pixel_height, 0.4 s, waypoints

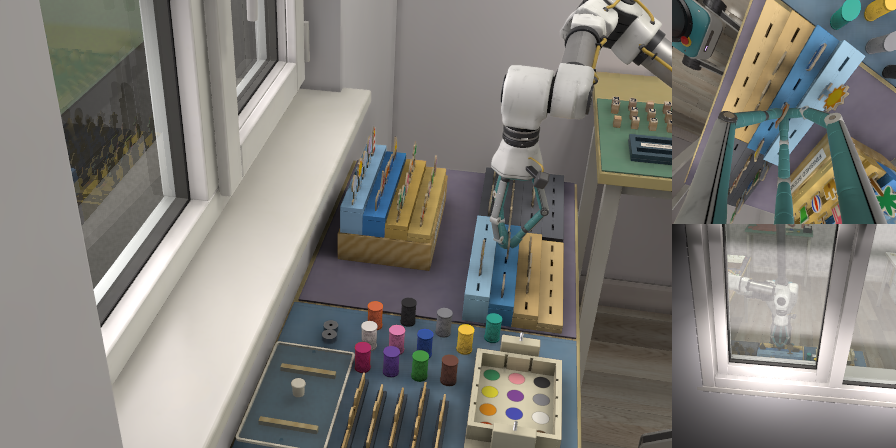R 307 871 1293, 0 100 0, -98 0 21, 0, tips 0 -8 199, 5 2 199, -4 2 199. Base. Camera 937, 0 54 84, 100 0 0

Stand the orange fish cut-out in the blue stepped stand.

R506245056500500500507t500514495i486489493m514489493 B500500500
